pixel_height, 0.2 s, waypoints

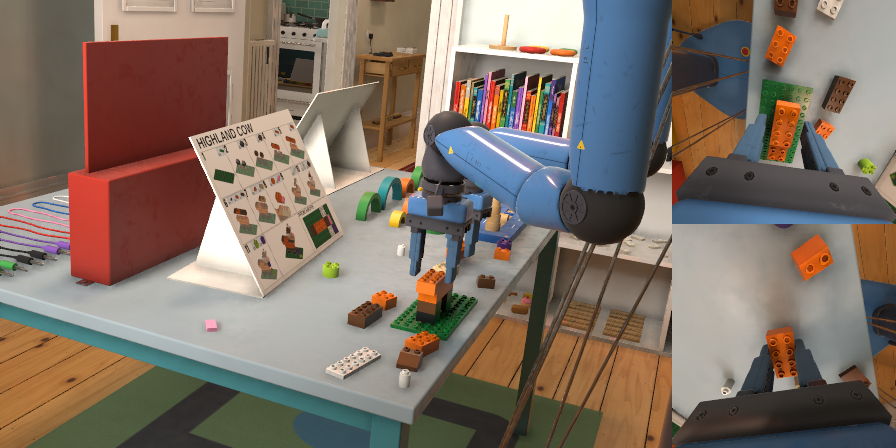R 291 489 1530, 0 100 0, 79 0 -62, 31. L 188 425 1200, 0 100 0, -91 0 42, 49. Base. Camera 520, 2 29 96, 100 -7 0

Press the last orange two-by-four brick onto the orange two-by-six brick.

R459235065500500500469 L430261120500499500503 B500500500
